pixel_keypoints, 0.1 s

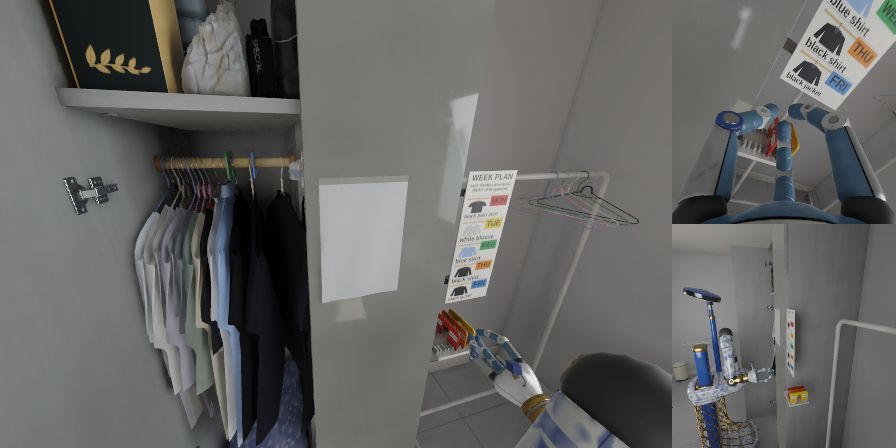R 376 304 594, -21 -43 88, 98 -9 19, 14, tips 0 -15 147, 13 7 147, -13 7 146. Base. Head -24 19. Camera 1658, 0 -95 -32

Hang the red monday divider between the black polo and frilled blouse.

R683755550636685542650681542t500500500i499500500m500500500 B500500500
